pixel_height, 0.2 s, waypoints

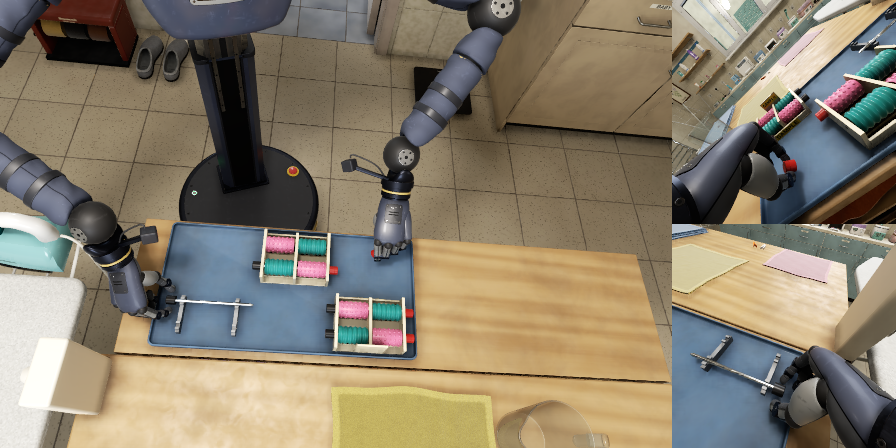R -253 909 260, 43 89 14, -3 17 -98, 15, tips 15 25 125, 15 68 126, 6 43 74, -10 40 66, -21 39 60. L 179 898 376, 3 98 -19, 10 19 98, 4, tips 15 -33 124, 17 -60 125, 7 -44 65, -10 -41 58, -21 -40 53. Camera 937, 9 89 44, 100 -10 0

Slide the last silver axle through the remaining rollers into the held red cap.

R167298028t500500500i500500500m500500500r500500500l500500500 L370249041496505526496t501485495i502515495m500500498r499499499l500500499
